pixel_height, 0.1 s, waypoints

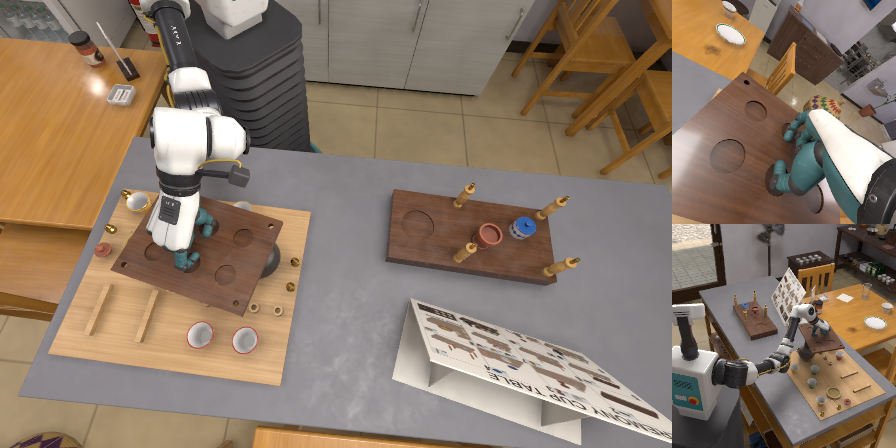R -242 562 199, 0 100 0, -35 0 -94, 19, tips 17 22 108, 19 68 109, 6 45 63, -11 43 56, -22 41 51. Base. Camera 791, 2 91 40, 100 -3 0

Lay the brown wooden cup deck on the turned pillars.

R221239228501504501486t501518492i502481489m500500500r500500500l501500501 B500500500
